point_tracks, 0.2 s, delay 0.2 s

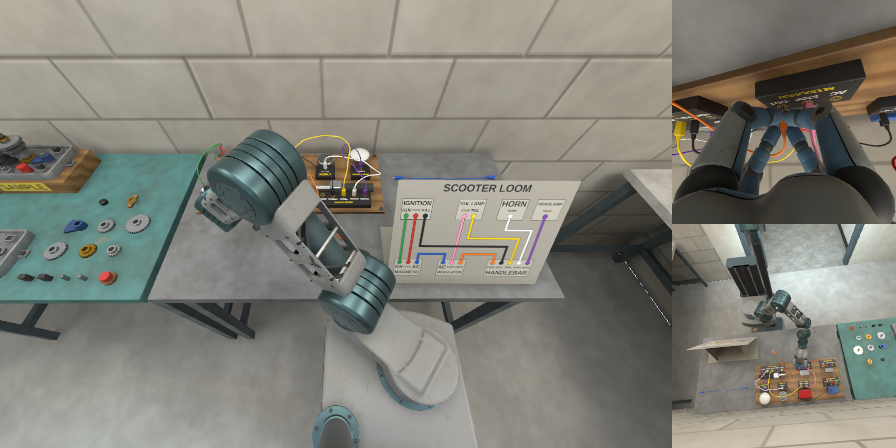R -181 -111 821, 17 -20 97, -51 -86 -9, 15, tips 0 -15 156, 13 0 156, 0 18 157, -20 0 157. Base. Head 2 56. Camera 1536, 0 -56 -83
0: (264.2, 192.4, 0.705)
1: (283.1, 194.1, 0.822)
2: (277.6, 185.0, 0.819)
3: (0.000, -0.015, 0.156)
4: (0.013, 0.000, 0.156)
5: (0.000, 0.018, 0.157)
6: (-0.020, 0.000, 0.157)
base: (0.000, 0.000, 0.000)
head: (0.032, 0.982)

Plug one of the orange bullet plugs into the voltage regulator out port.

0: (262.7, 195.5, 0.700)
1: (280.7, 194.9, 0.817)
2: (277.5, 189.6, 0.815)
3: (0.000, -0.016, 0.156)
5: (0.000, 0.014, 0.155)
6: (-0.015, 0.000, 0.156)
